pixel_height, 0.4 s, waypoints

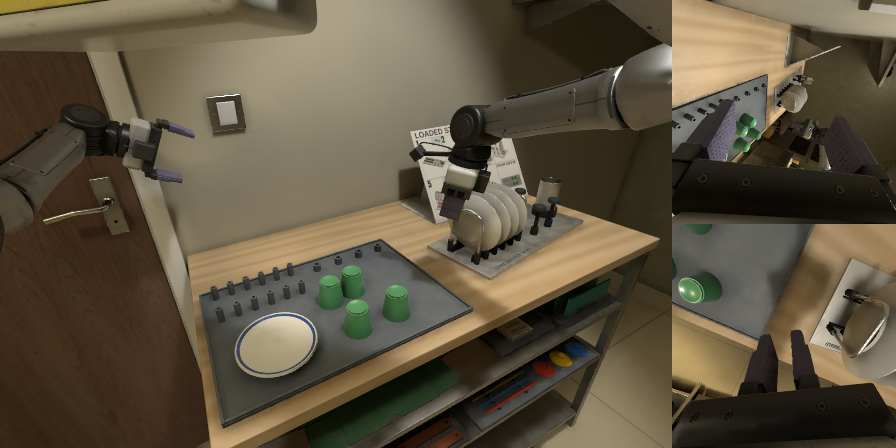R 223 288 615, -15 98 9, 45 -2 89, 18. L -353 165 711, 76 45 48, 44 -89 14, 94. Base. Camera 474, -3 45 89, 100 6 0

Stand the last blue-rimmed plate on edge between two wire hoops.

R406249152528467493500 L181155310
